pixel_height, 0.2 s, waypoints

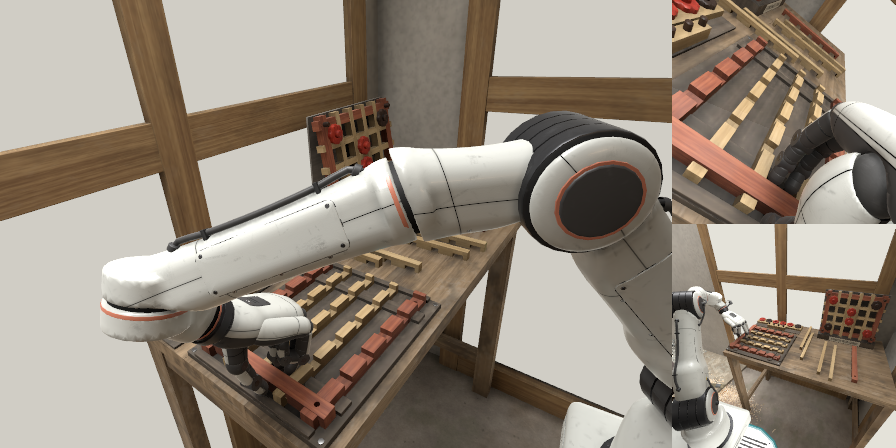R -129 481 452, 4 100 3, 63 -5 78, 31, tips 21 40 176, 33 92 178, 9 93 177, -14 61 79, -33 60 72. Base. Camera 524, -2 44 90, 100 6 0

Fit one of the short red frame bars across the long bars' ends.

R272372044t500500500i500500500m500500500l500500500 B500500500
